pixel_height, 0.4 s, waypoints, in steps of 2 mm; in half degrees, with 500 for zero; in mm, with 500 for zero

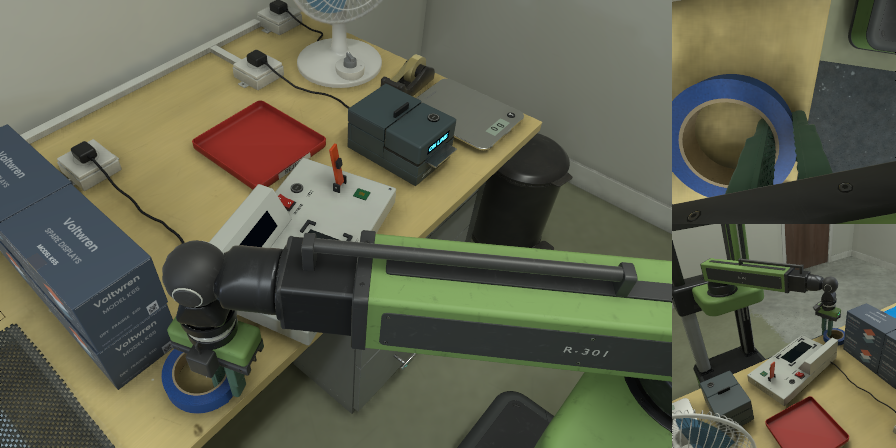R -157 766 393, 0 100 0, 93 0 -36, 18. Camera 1540, 0 74 68, 100 0 0

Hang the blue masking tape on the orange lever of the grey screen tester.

R218348435500500500482
